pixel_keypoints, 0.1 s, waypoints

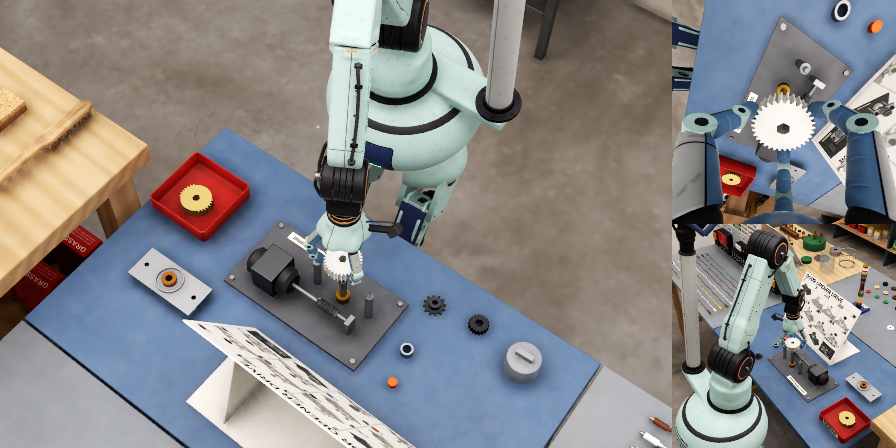R 14 65 1815, 0 55 83, -60 66 -44, 64, tips 0 -41 146, 34 19 146, -36 20 146. Base. Camera 1711, 0 -55 -84

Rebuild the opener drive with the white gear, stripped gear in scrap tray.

R507502504518535502495574505t500512497i484491495m517490495 B500500500
